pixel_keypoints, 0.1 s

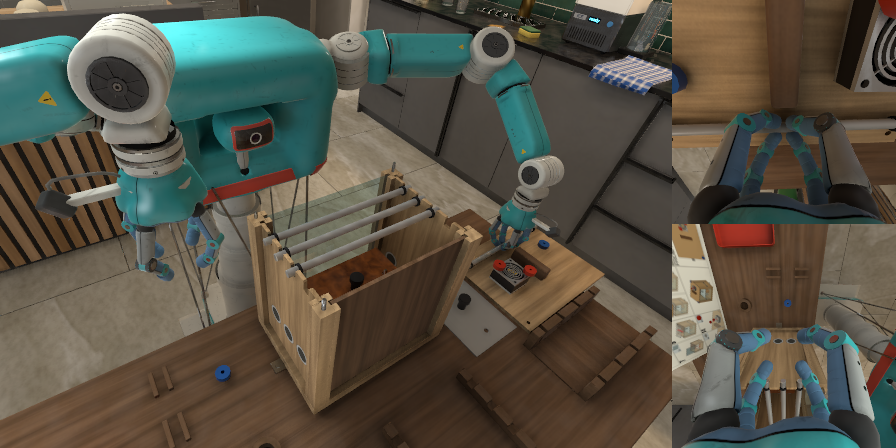R -184 35 445, -8 75 66, 20 -63 75, 43, tips 0 -28 123, 28 0 123, 0 28 123, -28 0 123. L 428 50 966, -10 76 64, -18 62 -77, 12, tips 0 12 121, 13 0 121, 0 -13 121, -12 0 122. Base. Camera 650, 7 -75 -66

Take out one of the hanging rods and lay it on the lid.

R320415500328575496357515503i499500500m500499500r500500500 L684473501665533506664525497t500500500i498500499m500502499r502500498 B500500500
